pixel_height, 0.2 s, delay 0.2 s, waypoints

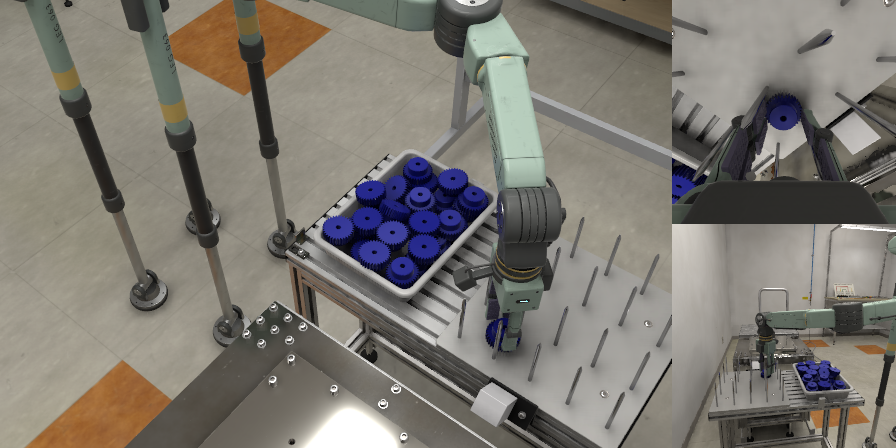R 209 969 635, 1 100 0, 8 0 -100, 45. Base. Camera 1016, -3 75 66, 100 4 0

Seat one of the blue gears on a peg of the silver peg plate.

R504324047500501501455 B499500500
